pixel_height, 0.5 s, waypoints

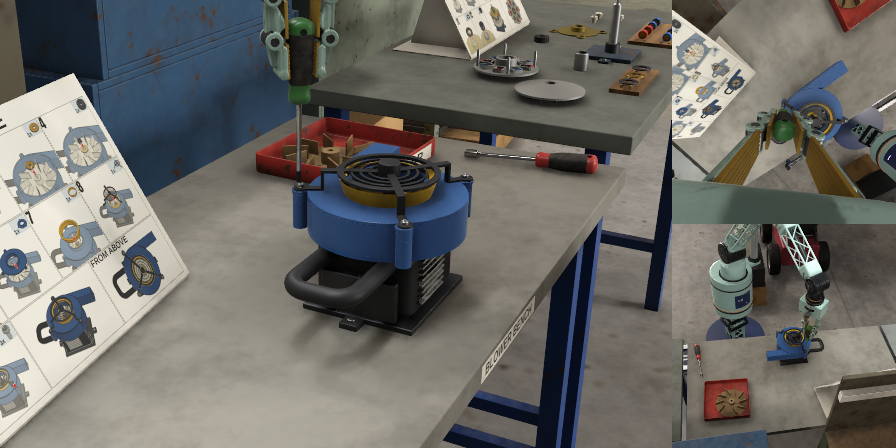R -42 290 1155, 0 100 -1, 95 0 30, 30. Base. Camera 603, 0 40 92, 100 0 0

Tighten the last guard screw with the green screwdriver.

R298061306501596500470 B500500500
